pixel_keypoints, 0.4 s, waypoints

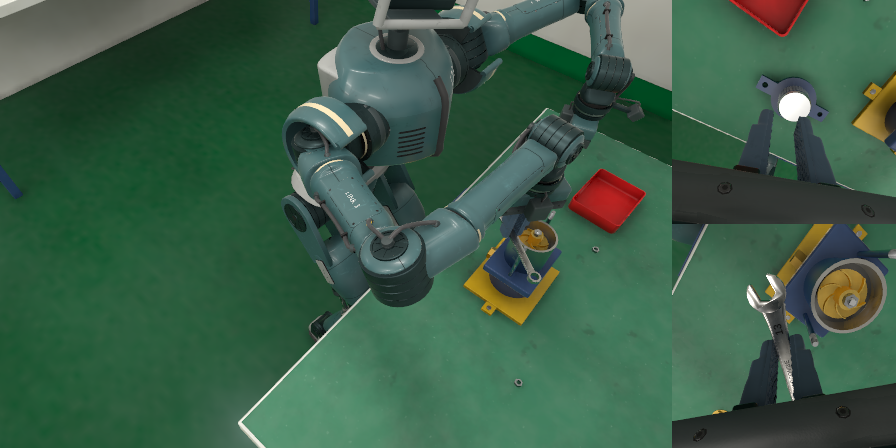R 315 8 859, 0 61 79, 99 -13 11, 13. L 503 -152 1057, -1 61 79, -43 71 -56, 21. Base. Camera 912, 0 -61 -79

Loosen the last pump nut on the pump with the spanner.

R733462497702530497711525497 L771294457739370466754361455 B500500500
